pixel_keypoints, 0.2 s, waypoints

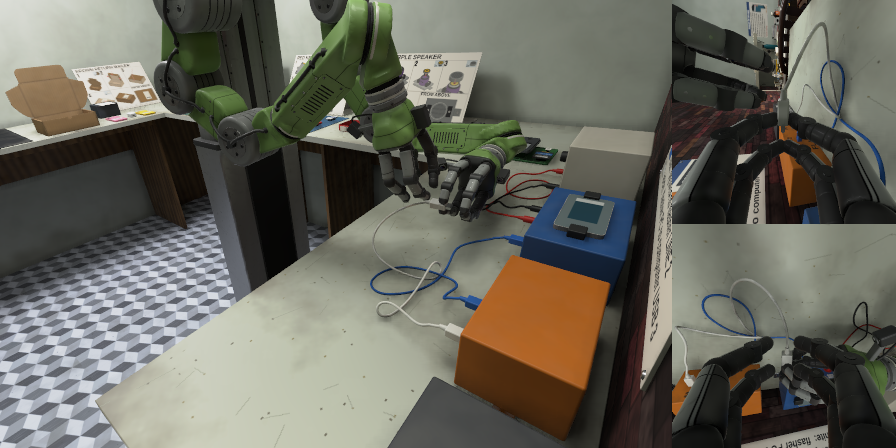R 141 -62 610, 40 80 45, 51 -60 62, 22, tips 18 -19 147, 18 19 147, -18 18 147, -18 -19 147. L 201 -29 604, -59 57 -58, 17 78 60, 5, tips 19 9 145, 18 -12 145, -18 -4 147, -18 5 147. Base. Camera 1244, -7 -87 -48

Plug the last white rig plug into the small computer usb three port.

R567364531581470520592449525i500501500m500500500r500499500 L642421499617480497617465502t500473483i500538474m500542466r500458466 B500500500
